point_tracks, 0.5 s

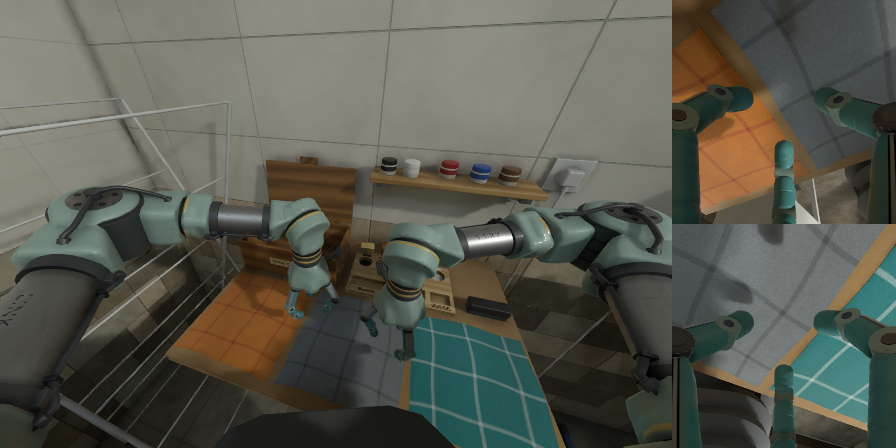R 119 239 479, 0 84 55, 96 16 -24, 54, tips 0 -35 146, 31 17 146, -30 17 146. L -58 195 545, 0 83 55, 96 16 -25, 54, tips 0 35 146, 31 -18 146, -31 -18 147. Base. Head -3 33. Camera 532, 0 -83 -55
0: (399.5, 298.4, 0.413)
1: (373.2, 330.2, 0.488)
2: (408.5, 339.8, 0.470)
3: (0.000, -0.035, 0.146)
4: (0.031, 0.017, 0.146)
5: (-0.030, 0.017, 0.146)
10: (307.5, 267.5, 0.478)
11: (325.5, 307.0, 0.536)
12: (297.1, 299.5, 0.554)
13: (0.000, 0.035, 0.146)
14: (0.031, -0.018, 0.146)
15: (-0.031, -0.018, 0.147)
base: (0.000, 0.000, 0.000)
head: (-0.058, 0.579)

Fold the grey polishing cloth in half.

0: (401.2, 310.1, 0.428)
1: (375.3, 339.2, 0.503)
2: (409.9, 348.9, 0.485)
5: (-0.031, 0.018, 0.146)
10: (309.3, 286.0, 0.476)
11: (327.2, 323.6, 0.534)
12: (298.5, 315.7, 0.551)
13: (0.000, 0.035, 0.147)
14: (0.031, -0.018, 0.147)
15: (-0.030, -0.018, 0.146)
